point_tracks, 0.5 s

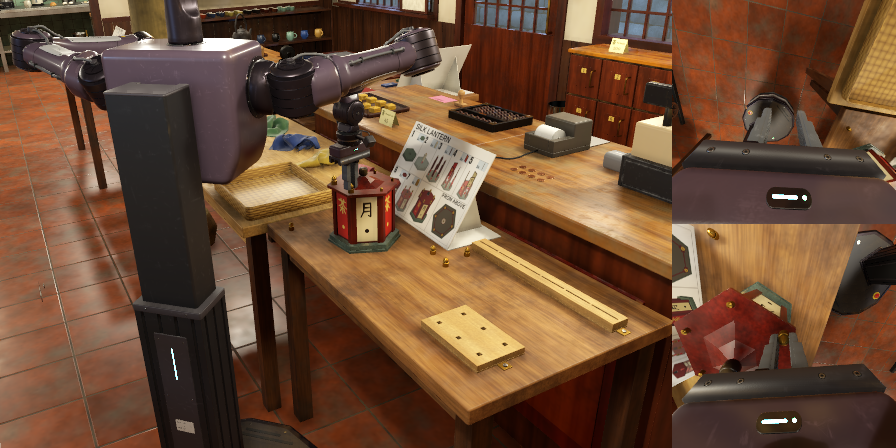R 41 -110 1743, 4 91 42, -75 30 -59, 14. L -518 -232 1841, 4 91 41, 83 -26 49, 36. Base. Camera 826, -4 -91 -41
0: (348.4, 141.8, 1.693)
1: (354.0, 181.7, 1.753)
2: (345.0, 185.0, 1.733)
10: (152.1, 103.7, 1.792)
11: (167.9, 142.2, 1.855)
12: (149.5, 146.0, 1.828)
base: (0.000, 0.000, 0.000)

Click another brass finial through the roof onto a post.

0: (349.0, 140.8, 1.691)
1: (353.5, 181.2, 1.749)
2: (346.6, 183.6, 1.733)
10: (152.9, 103.7, 1.794)
11: (168.6, 142.1, 1.857)
12: (150.2, 145.9, 1.829)
base: (0.000, 0.000, 0.001)
